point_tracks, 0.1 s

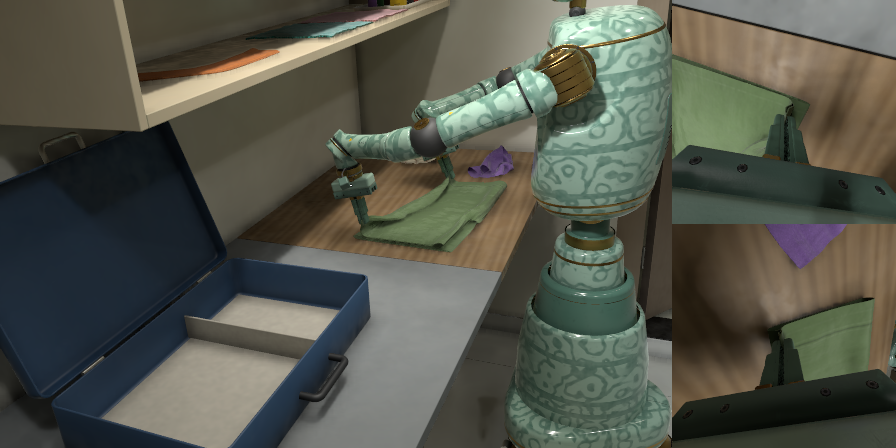R 365 -156 2085, 39 89 22, 82 -23 -53, 3. L 75 -14 1787, 28 91 30, -87 10 49, 3. Base. Camera 748, -9 -92 -39
0: (435.5, 139.8, 2.059)
1: (445.8, 175.3, 2.092)
2: (452.4, 173.4, 2.079)
10: (350.6, 177.0, 1.751)
11: (358.8, 218.4, 1.792)
12: (366.2, 217.5, 1.781)
base: (0.000, 0.000, 0.000)

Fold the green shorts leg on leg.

0: (434.9, 142.6, 2.064)
1: (445.6, 177.9, 2.096)
2: (451.2, 176.3, 2.085)
10: (348.7, 183.7, 1.763)
11: (355.8, 224.8, 1.806)
12: (364.2, 223.9, 1.793)
